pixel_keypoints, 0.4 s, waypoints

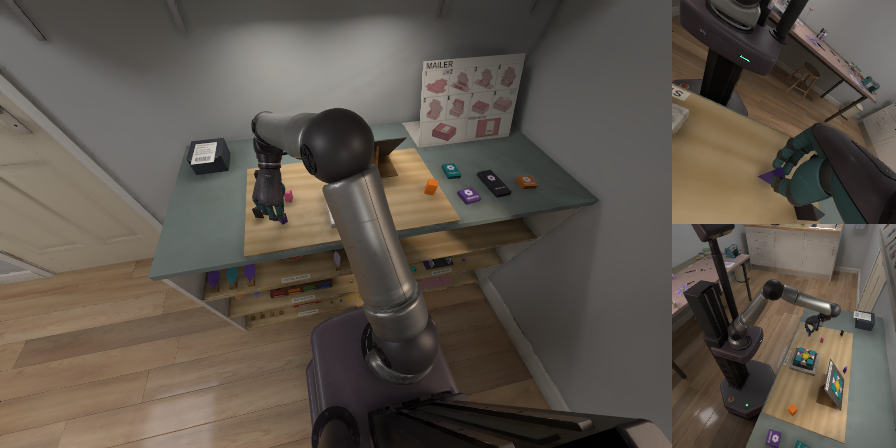R -167 -33 686, -1 58 82, -6 81 -58, 7, tips 15 35 125, 24 57 126, 6 56 125, -10 41 66, -21 39 60. Base. Head -12 54. Camera 1418, 0 -58 -81

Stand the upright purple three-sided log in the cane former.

R434427463445470465443477472t502517494i498493497m500493496r500500498l501501498 B500500500
